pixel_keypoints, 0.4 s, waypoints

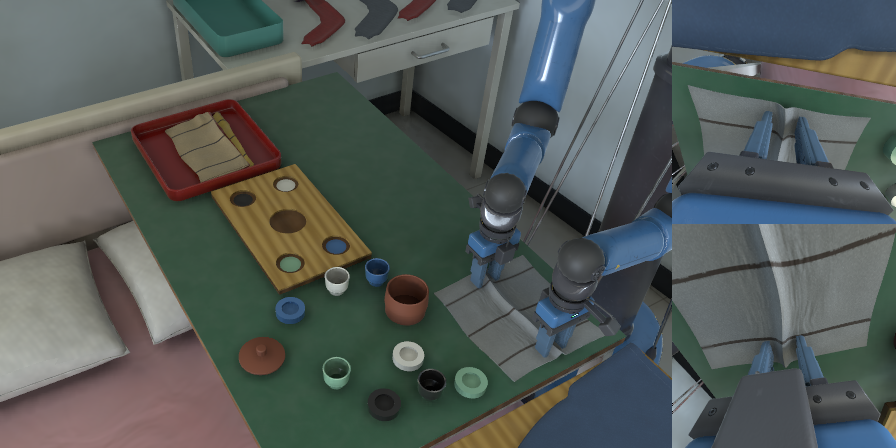R 309 107 1500, -2 74 67, -87 32 -38, 35. L 407 226 1373, -2 74 67, -87 32 -37, 34. Base. Camera 1097, 2 -74 -67

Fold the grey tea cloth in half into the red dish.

R657514501656571500638583502 L728614501703685502722671500 B500500500
